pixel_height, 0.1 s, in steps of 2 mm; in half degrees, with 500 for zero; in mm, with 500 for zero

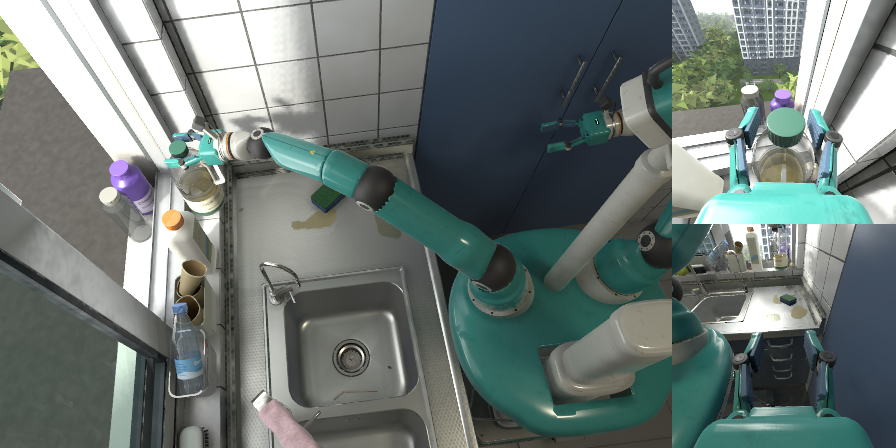R 483 1079 802, -98 21 -6, -6 0 100, 52. L -446 970 723, -97 22 12, 12 0 99, 62. Camera 2125, -5 88 47, 100 6 0

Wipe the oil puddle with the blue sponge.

R549136523 L177150578500500500500
